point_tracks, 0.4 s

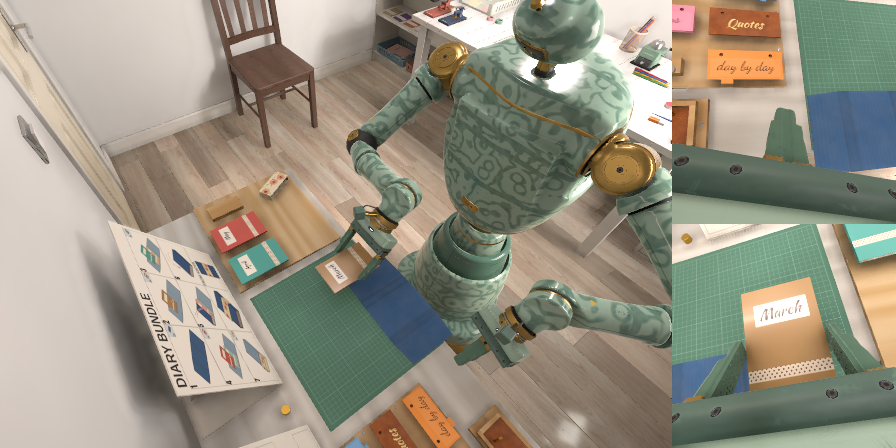R 39 95 932, -56 76 33, -56 -64 52, 89. L 264 283 770, -63 64 44, -35 -74 58, 0. Base. Camera 870, 0 -62 -79
0: (378.5, 224.8, 0.892)
1: (363.3, 276.0, 0.903)
2: (338.1, 246.1, 0.960)
10: (508.8, 328.2, 0.718)
11: (458.3, 353.3, 0.776)
12: (463.6, 362.3, 0.764)
base: (0.000, 0.000, 0.000)

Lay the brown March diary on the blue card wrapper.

0: (413.8, 244.0, 0.865)
1: (396.9, 295.7, 0.878)
2: (370.4, 265.4, 0.932)
10: (512.7, 330.4, 0.714)
11: (461.5, 354.9, 0.773)
12: (466.7, 364.1, 0.761)
